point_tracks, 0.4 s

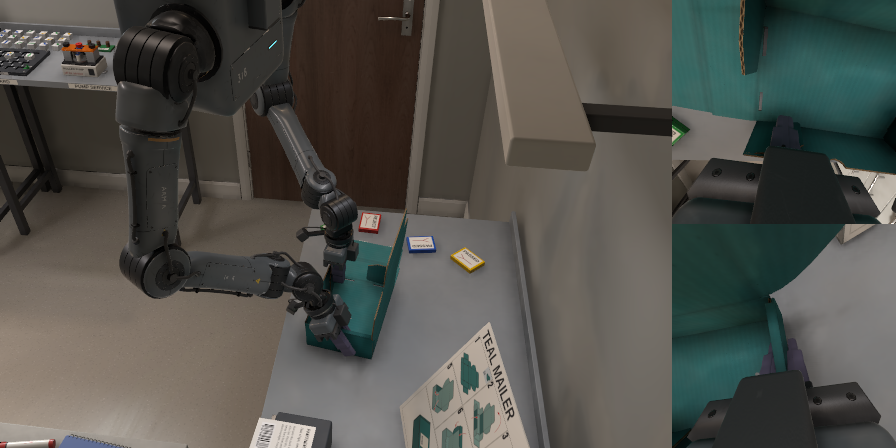R 30 280 1451, 47 76 45, -29 62 -73, 13. L 7 132 1591, 0 76 65, -30 62 -73, 0. Base. Camera 1169, 0 -77 -64
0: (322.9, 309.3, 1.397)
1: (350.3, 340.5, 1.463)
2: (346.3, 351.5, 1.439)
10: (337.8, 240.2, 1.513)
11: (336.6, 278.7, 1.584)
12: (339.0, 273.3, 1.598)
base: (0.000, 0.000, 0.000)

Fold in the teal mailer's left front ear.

0: (322.3, 310.5, 1.400)
1: (349.6, 344.1, 1.459)
2: (347.1, 350.8, 1.444)
10: (343.6, 225.5, 1.503)
11: (346.4, 266.0, 1.570)
12: (348.8, 260.6, 1.585)
